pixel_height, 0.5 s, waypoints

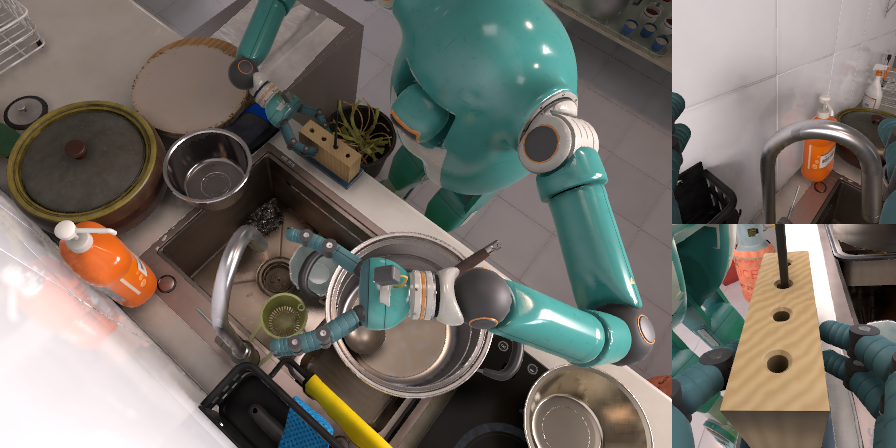R -6 955 667, 76 35 -54, -59 3 -81, 45, tips 0 -31 145, 12 31 146, -12 31 147. L -36 577 180, -100 7 6, 6 3 100, 126, tips 0 75 145, 12 -74 147, -12 -74 147. Base. Camera 1228, 3 91 42, 100 -4 0

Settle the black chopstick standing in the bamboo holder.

R318140273501500501519t500489500i500508501m500508500 L289288652500500500500 B500500500
